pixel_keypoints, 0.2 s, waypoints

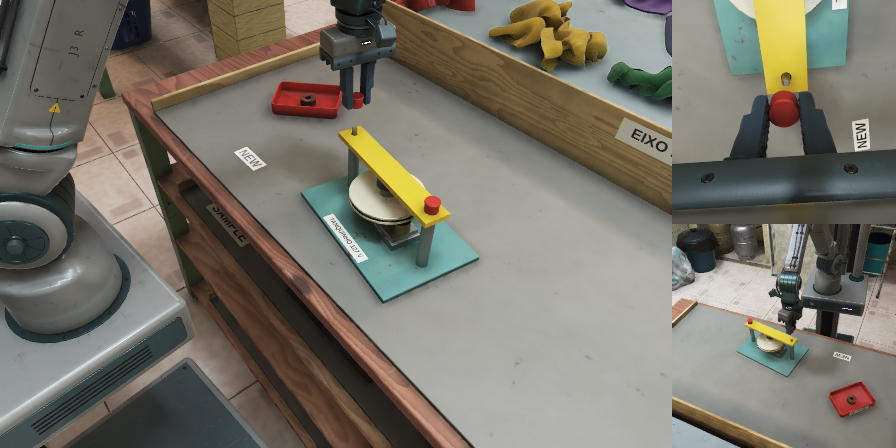R 34 -211 853, 0 71 71, -88 34 -33, 23. Base. Camera 661, 0 -71 -70

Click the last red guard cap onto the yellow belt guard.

R520243535523338527513343536 B500500500
